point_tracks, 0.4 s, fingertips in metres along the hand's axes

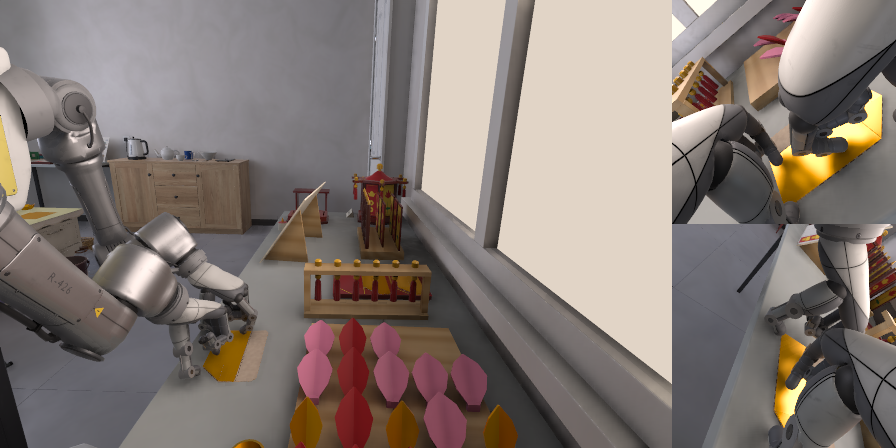R -229 247 612, 15 97 20, 28 -23 93, 26, tips 15 21 122, 17 80 123, 7 47 80, -11 44 72. L -219 222 706, 4 96 27, -100 3 3, 26, tips 15 -21 122, 17 -80 124, 7 -47 80, -11 -43 71. Base. Camera 412, 2 -96 -27
0: (189.9, 299.3, 0.588)
1: (197.5, 369.9, 0.590)
2: (213.8, 354.0, 0.634)
3 thumb: (0.015, 0.021, 0.122)
4 index: (0.017, 0.080, 0.123)
5 middle: (0.007, 0.047, 0.080)
6 ring: (-0.011, 0.044, 0.072)
10: (221.2, 277.5, 0.674)
11: (217.4, 331.5, 0.707)
12: (239.6, 331.2, 0.706)
13 thumb: (0.015, -0.021, 0.122)
14 index: (0.017, -0.080, 0.124)
15 middle: (0.007, -0.047, 0.080)
16 ring: (-0.011, -0.043, 0.071)
base: (0.000, 0.000, 0.000)

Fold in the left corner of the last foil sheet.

0: (190.0, 300.7, 0.589)
1: (197.2, 371.4, 0.591)
2: (213.6, 355.5, 0.634)
4 index: (0.017, 0.081, 0.125)
6 ring: (-0.011, 0.044, 0.071)
10: (223.9, 275.5, 0.673)
11: (221.9, 329.9, 0.706)
12: (244.2, 328.9, 0.704)
13 thumb: (0.015, -0.021, 0.123)
14 index: (0.017, -0.082, 0.124)
15 middle: (0.007, -0.047, 0.081)
16 ring: (-0.011, -0.043, 0.072)
